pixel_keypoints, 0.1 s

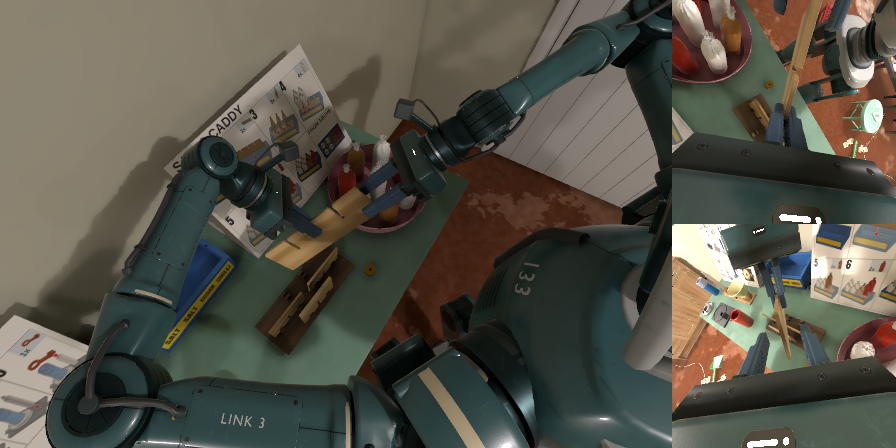R 55 -43 559, -73 51 45, -9 -73 68, 44. L -41 8 593, 66 45 60, 13 72 -68, 5. Base. Camera 762, -5 -44 -89

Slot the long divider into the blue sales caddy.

R617380472556472480551417510 L411453482465510492465498486
